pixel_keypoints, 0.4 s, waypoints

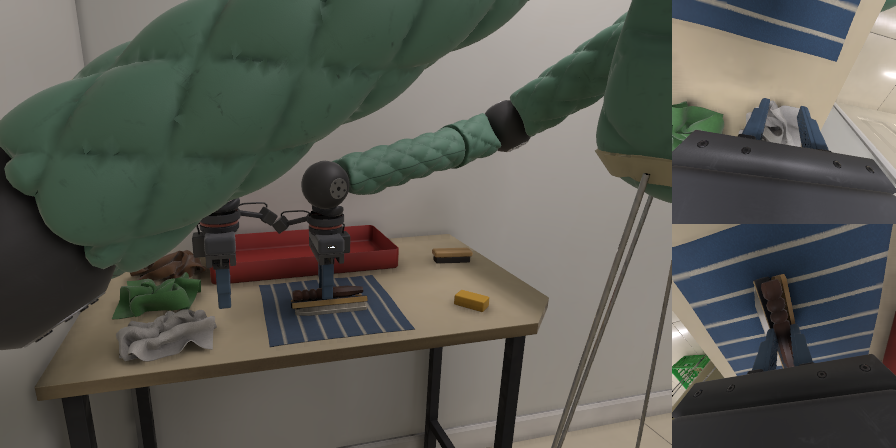R -20 128 919, 0 96 28, -22 -27 94, 19. L -194 124 817, 0 96 28, 22 27 -94, 40. Base. Camera 417, 0 -96 -28

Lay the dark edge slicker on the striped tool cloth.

R489511501492606493486589508 L384506500 B500500500
